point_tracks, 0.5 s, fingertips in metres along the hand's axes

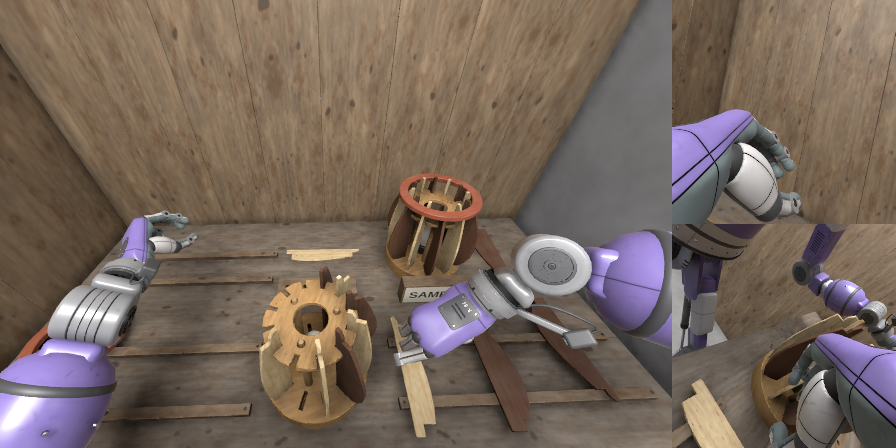R 135 204 408, -14 65 75, -92 20 -34, 29, tips 15 16 108, 16 78 109, 6 44 74, -10 41 66. L -315 13 532, 33 -12 94, 67 73 -14, 24, tips 15 -27 124, 23 -66 126, 6 -67 125, -10 -40 66. Base. Camera 558, 0 -77 -64
0: (455.9, 323.7, 0.318)
1: (431.3, 344.6, 0.416)
2: (406.3, 355.8, 0.399)
3 thumb: (0.015, 0.016, 0.108)
4 index: (0.016, 0.078, 0.109)
5 middle: (0.006, 0.044, 0.074)
6 ring: (-0.010, 0.041, 0.066)
10: (120.6, 239.4, 0.420)
11: (191.0, 236.8, 0.529)
12: (178.7, 221.5, 0.535)
13 thumb: (0.015, -0.027, 0.124)
14 index: (0.023, -0.066, 0.126)
15 middle: (0.006, -0.067, 0.125)
16 ring: (-0.010, -0.040, 0.066)
base: (0.000, 0.000, 0.000)

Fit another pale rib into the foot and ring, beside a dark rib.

0: (433.6, 325.3, 0.389)
1: (431.7, 357.8, 0.467)
2: (402.7, 359.0, 0.465)
3 thumb: (0.016, 0.013, 0.110)
4 index: (0.015, 0.080, 0.111)
6 ring: (-0.010, 0.040, 0.065)
10: (120.7, 239.3, 0.420)
11: (189.5, 234.9, 0.530)
12: (180.2, 223.3, 0.535)
13 thumb: (0.016, -0.036, 0.123)
14 index: (0.023, -0.060, 0.124)
15 middle: (0.006, -0.061, 0.124)
